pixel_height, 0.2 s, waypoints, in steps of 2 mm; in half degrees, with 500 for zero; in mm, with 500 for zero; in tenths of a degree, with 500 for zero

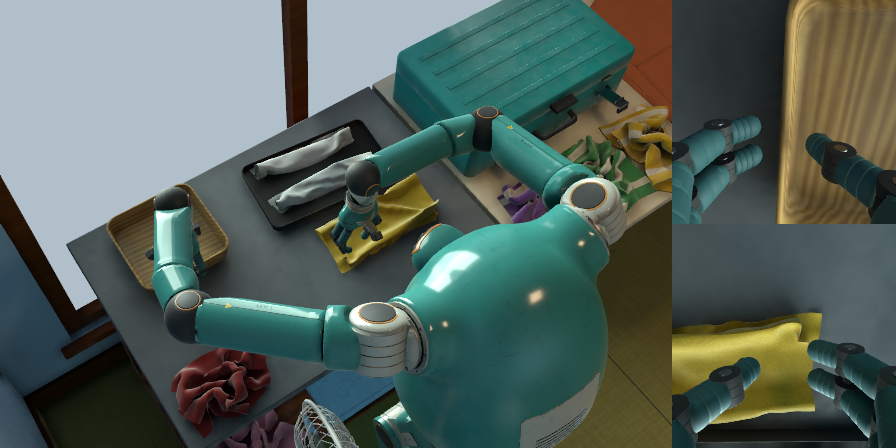R 78 1596 941, -2 100 -1, -84 -3 -54, 33, tips 0 -26 145, 12 24 147, -12 24 147. L -289 1626 885, 2 100 -5, -57 5 82, 31, tips 0 24 145, 12 -24 147, -12 -23 147. Base. Camera 2466, 2 85 52, 100 -2 0

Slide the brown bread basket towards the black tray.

R354239435500500500501t500500500i500500500m500500500 L189267415500500500480t500491497i500506498m500506498 B500500500
